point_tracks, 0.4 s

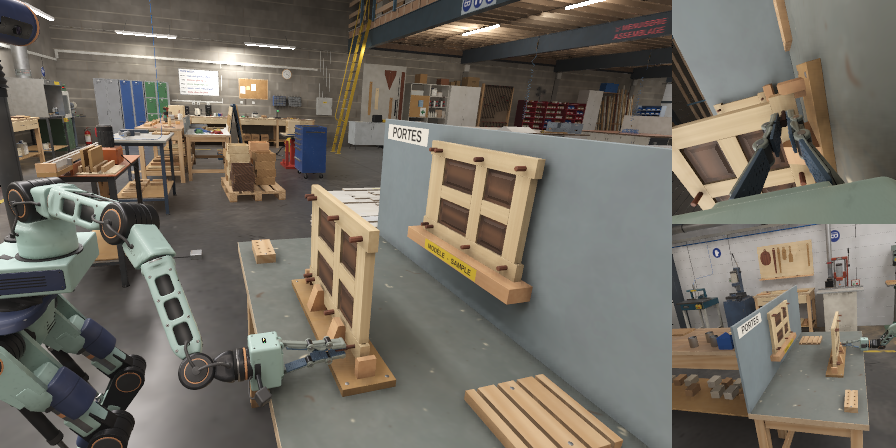R -1 270 821, 95 -6 30, -4 95 29, 11. Base. Camera 564, 4 -95 -30
0: (279.1, 357.1, 0.785)
1: (334.7, 341.7, 0.817)
2: (334.2, 354.2, 0.826)
base: (0.000, 0.000, 0.000)

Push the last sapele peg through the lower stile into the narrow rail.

0: (286.5, 355.7, 0.789)
1: (341.4, 342.9, 0.823)
2: (341.0, 350.8, 0.829)
